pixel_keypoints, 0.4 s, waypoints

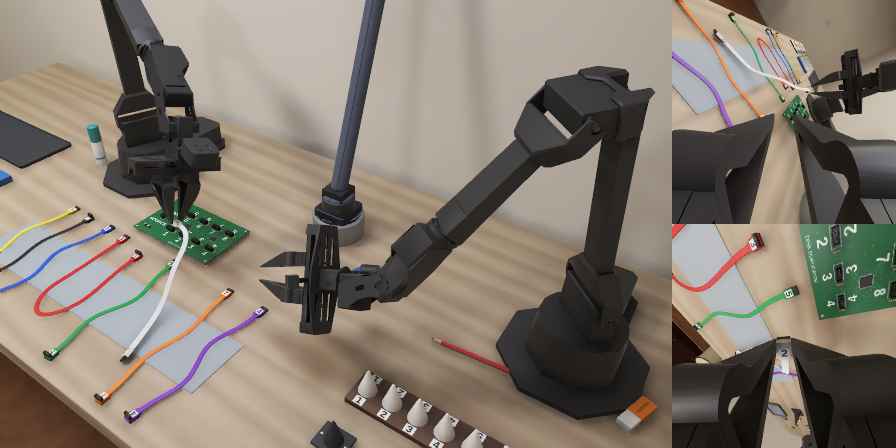R -272 -12 998, -5 97 23, 77 -11 63, 13. L -98 74 864, -81 -3 58, 7 -100 5, 18. Camera 691, 0 -81 -59

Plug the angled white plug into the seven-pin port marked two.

R339376526334475547347476528 L498583500434556500432590500
